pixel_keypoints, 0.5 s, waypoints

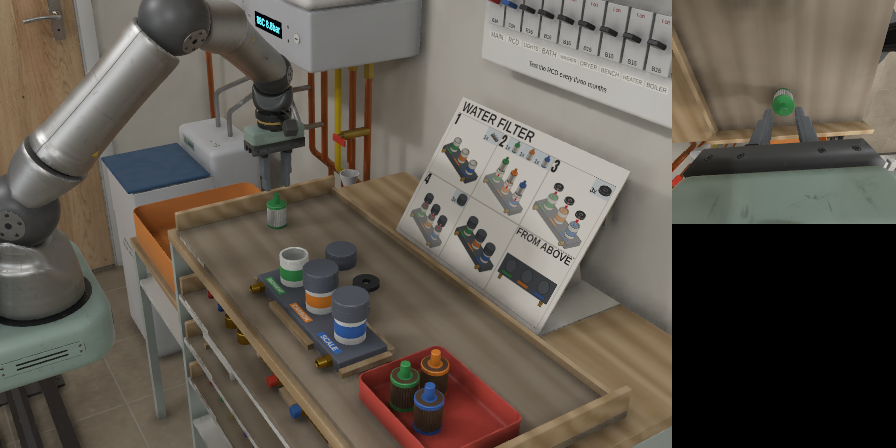R -120 -84 1523, 0 88 47, -86 23 -45, 32. Camera 752, 0 -88 -47

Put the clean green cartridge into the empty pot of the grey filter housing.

R437374513451452513428461513
